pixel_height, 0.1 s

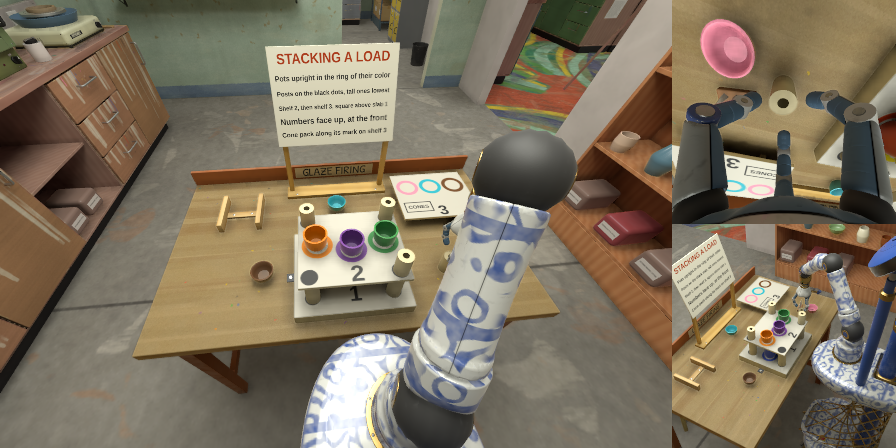R 355 636 454, 0 100 0, -99 0 10, 58, tips 0 -37 146, 32 18 146, -32 18 147. Base. Head -6 49. Camera 738, 0 75 66, 100 0 0

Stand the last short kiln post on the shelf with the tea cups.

R454250097501500500499t500501500i500500500m500500500 B500500500
